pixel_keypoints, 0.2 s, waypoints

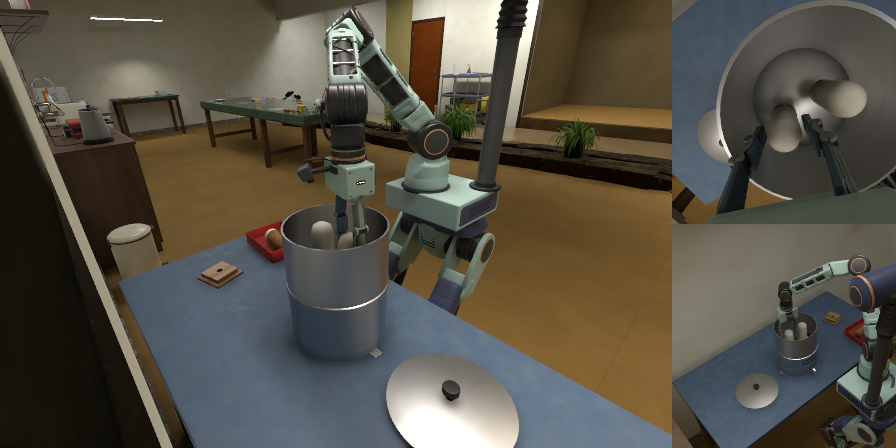R 30 46 697, 4 90 43, -43 -38 82, 62. Base. Camera 593, -4 -90 -43

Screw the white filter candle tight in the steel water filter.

R512451500530539518498524484 B500500500
